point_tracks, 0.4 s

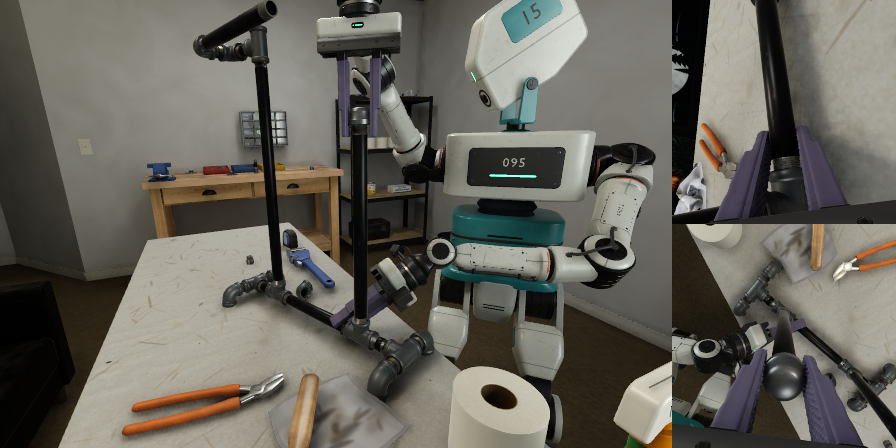R 40 -161 557, 2 96 26, -98 -3 18, 35. L 10 214 700, -81 59 2, 46 61 65, 26. Camera 424, -2 -96 -26
0: (358.5, 50.9, 0.525)
1: (374.9, 128.3, 0.552)
2: (342.7, 129.0, 0.562)
10: (385.2, 290.4, 0.697)
11: (344.3, 327.3, 0.715)
12: (334.6, 318.5, 0.685)

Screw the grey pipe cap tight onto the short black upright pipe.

0: (358.0, 51.7, 0.526)
1: (366.0, 128.9, 0.538)
2: (351.8, 129.6, 0.577)
10: (385.3, 290.8, 0.698)
11: (342.1, 325.5, 0.708)
12: (337.8, 321.7, 0.695)
